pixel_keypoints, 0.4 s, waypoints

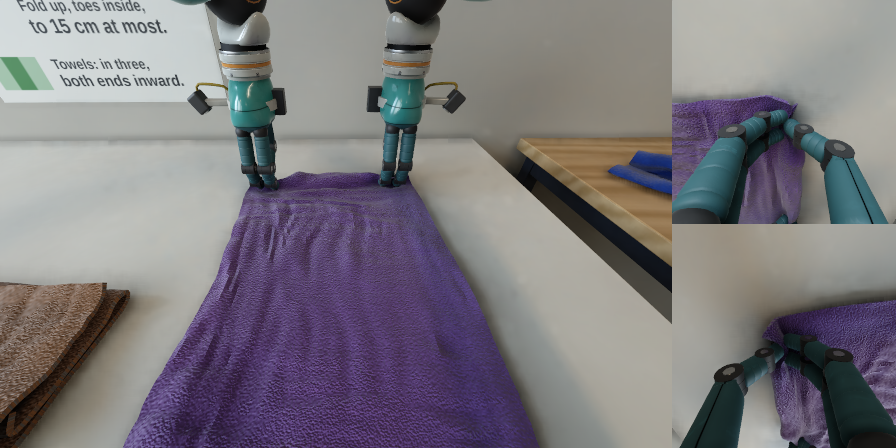R 89 -79 441, 0 78 62, -2 62 -78, 0, tips 0 -8 146, 12 7 147, -12 7 146. L -110 -72 432, 0 78 63, 3 -63 78, 0, tips 0 8 146, 12 -4 146, -12 -6 147. Base. Head 0 39. Camera 1055, 0 -78 -63

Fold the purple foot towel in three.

R567289473555411470556419468t500527484i500480490m500481491 L415291473429415471427423468t500474485i500518491m500520490 B500500500 E499500
